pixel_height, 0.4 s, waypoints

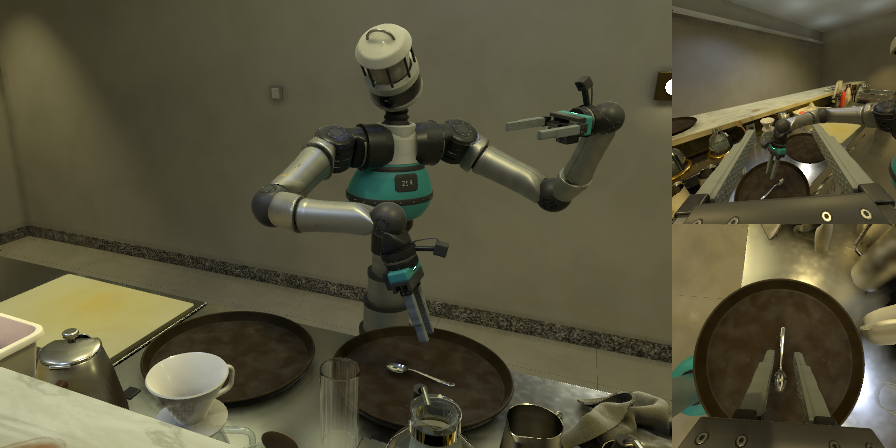R 176 519 935, 34 93 -16, -42 -1 -91, 27. L 391 159 1119, -90 7 -42, -42 -5 90, 80. Camera 629, 0 31 95, 100 -1 0

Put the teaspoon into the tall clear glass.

R438364045499500500500 L526129470500500500500
